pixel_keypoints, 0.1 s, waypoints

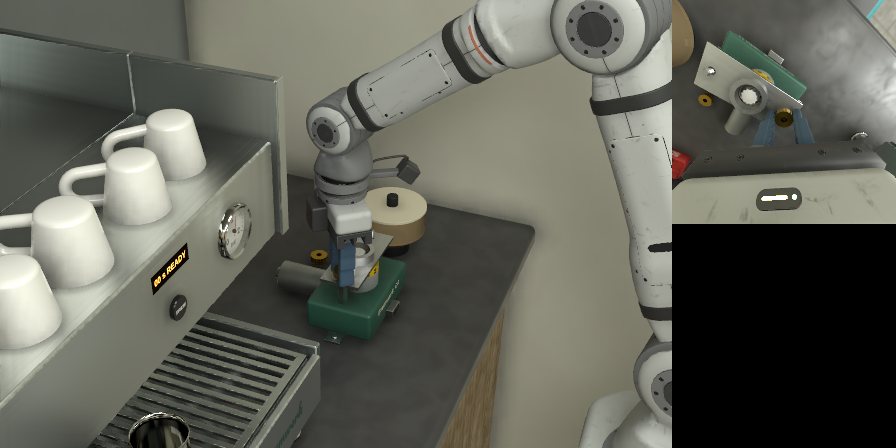R 8 62 1320, 0 84 54, 28 52 -81, 25. Base. Camera 864, 0 -84 -54

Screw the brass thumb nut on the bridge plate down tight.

R506454500512557497503578503 B499500500
